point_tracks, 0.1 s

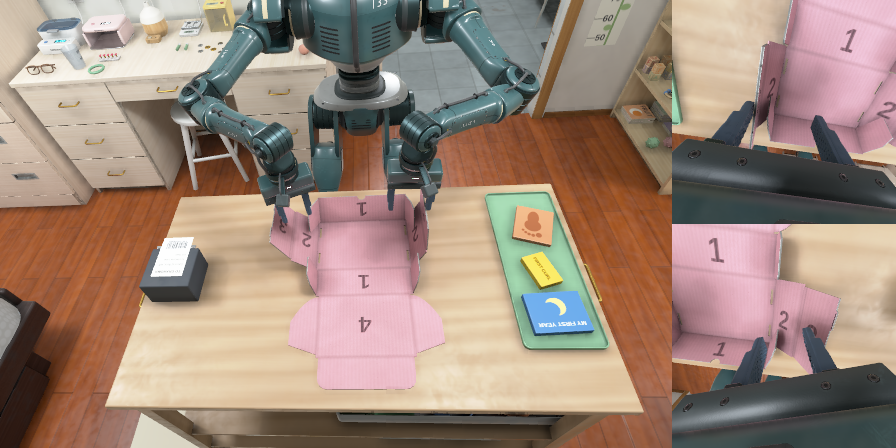R -92 -26 951, 14 63 77, -94 33 -10, 47. L 169 -46 944, 5 62 78, -100 0 5, 75. Base. Camera 867, -9 -63 -77
0: (283.0, 174.6, 0.859)
1: (308.9, 207.2, 0.954)
2: (281.1, 216.7, 0.948)
10: (414.1, 164.6, 0.850)
11: (387.9, 203.2, 0.946)
12: (429.5, 202.9, 0.941)
base: (0.000, 0.000, 0.000)

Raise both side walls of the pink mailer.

0: (287.9, 179.5, 0.847)
1: (317.5, 205.5, 0.955)
2: (278.7, 229.8, 0.921)
10: (391.9, 173.7, 0.877)
11: (370.3, 210.8, 0.974)
12: (411.1, 209.6, 0.966)
